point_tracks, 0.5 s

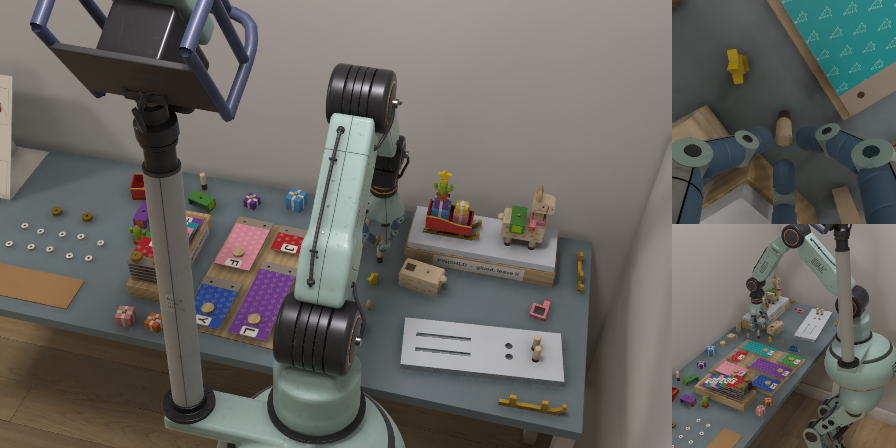R 100 37 1811, 1 73 69, -13 -68 72, 22, tips 0 -19 146, 16 9 146, -16 10 147. Base. Camera 1354, -1 -72 -70
0: (381.8, 199.1, 1.729)
1: (381.8, 246.1, 1.796)
2: (378.6, 233.0, 1.826)
3: (0.000, -0.019, 0.146)
4: (0.016, 0.009, 0.146)
5: (-0.016, 0.010, 0.147)
base: (0.000, 0.000, 0.000)

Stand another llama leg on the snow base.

0: (380.8, 206.6, 1.743)
1: (380.8, 253.1, 1.810)
2: (377.7, 240.1, 1.840)
3: (0.000, -0.018, 0.146)
5: (-0.016, 0.009, 0.147)
